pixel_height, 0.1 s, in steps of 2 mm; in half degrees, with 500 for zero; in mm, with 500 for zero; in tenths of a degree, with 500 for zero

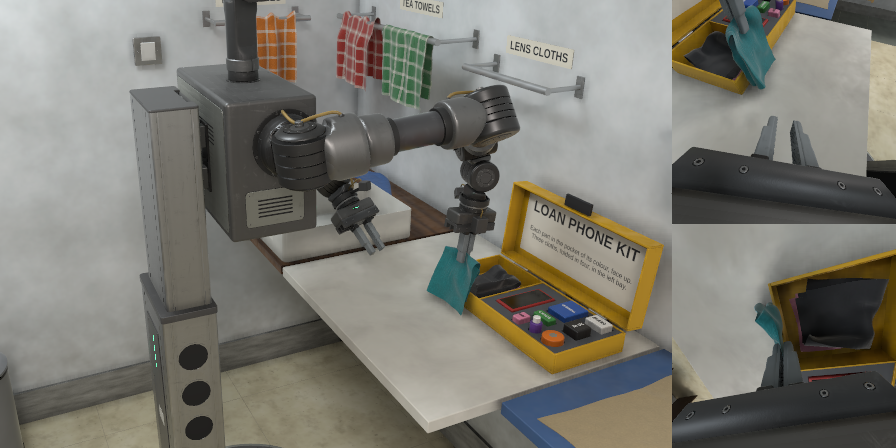R 308 752 1564, -11 99 -5, 89 13 44, 2. L 103 765 1642, 53 66 -53, -78 14 -61, 20. Base. Camera 1648, 0 39 92, 100 -1 0

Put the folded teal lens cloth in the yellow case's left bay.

R470257444500500501498 L374246442 B500500500
